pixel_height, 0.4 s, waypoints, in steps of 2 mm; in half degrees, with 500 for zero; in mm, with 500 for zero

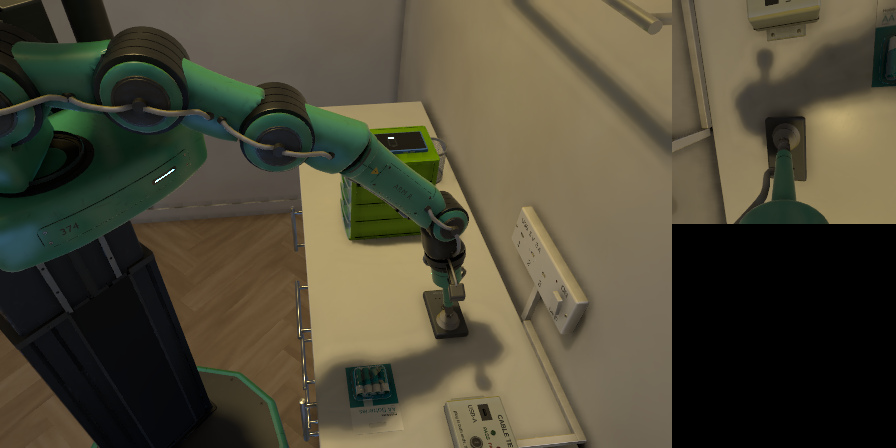R 219 800 561, 18 98 -8, -98 17 -13, 0. Camera 1610, 0 69 73, 100 1 0

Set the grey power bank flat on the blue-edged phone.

R450265467501459476500
